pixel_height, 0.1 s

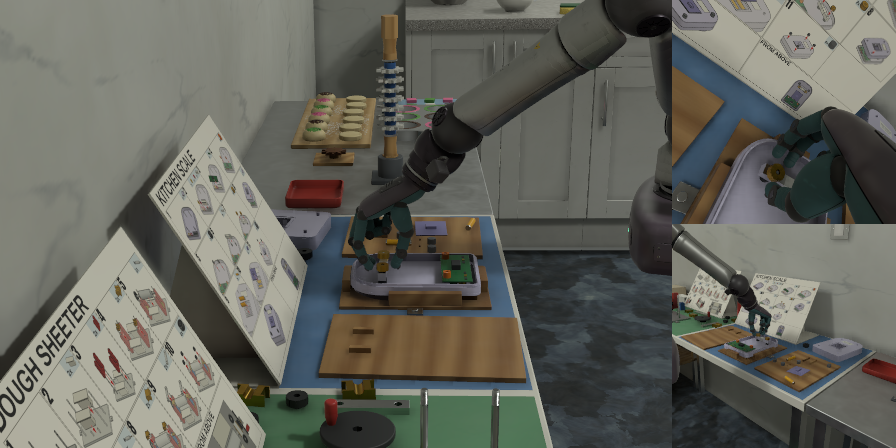R 58 583 1507, 0 100 0, -99 0 11, 24, tips 15 27 124, 24 67 125, 6 65 125, -10 42 60, -22 40 54. Base. Camera 641, -1 33 94, 100 2 0

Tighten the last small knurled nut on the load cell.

R381259058500483500499t500500500i499499500m500500500r501497504l501499503 B500500500
